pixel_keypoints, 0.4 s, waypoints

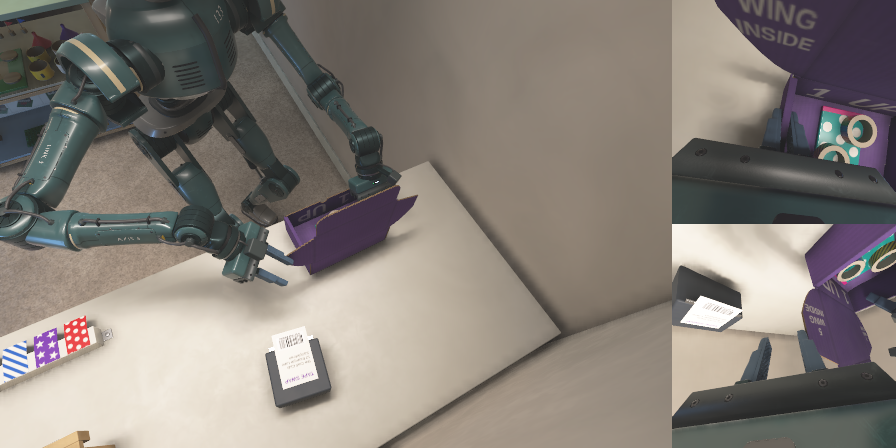R -111 100 780, 70 46 55, 19 -86 47, 38. L 111 -27 994, 20 82 54, -88 39 -27, 9. Base. Camera 915, 4 -48 -88

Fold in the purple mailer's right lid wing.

R402518518448571519452527526 L533425500536486501543481499 B500500500
